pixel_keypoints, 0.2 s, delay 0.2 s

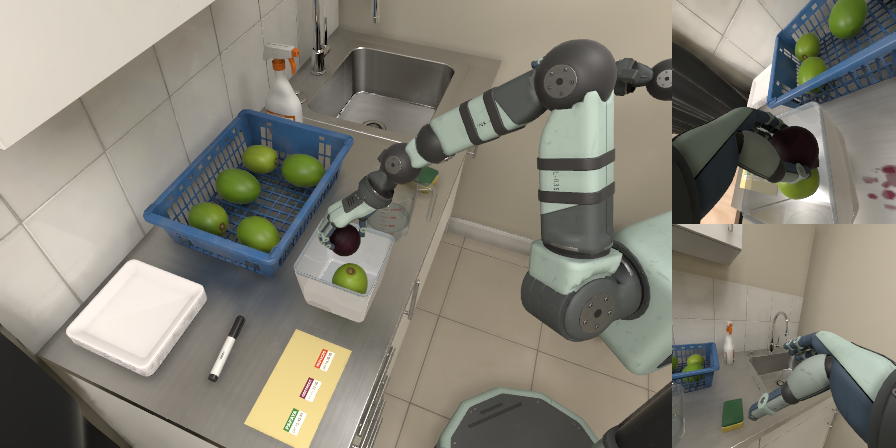R 413 -275 934, -77 37 52, -21 -92 34, 81, tips 13 -10 103, 18 89 104, 3 90 105, -11 90 102. L 17 21 930, 2 67 74, 98 -15 11, 56, tips 12 -6 105, 18 -74 106, 3 -76 105, -10 -69 102. Camera 842, -1 -67 -74

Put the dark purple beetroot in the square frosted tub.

R772240499717322499698260499 L507482548522538543493546544t502468494i499520498m500511499r500504500
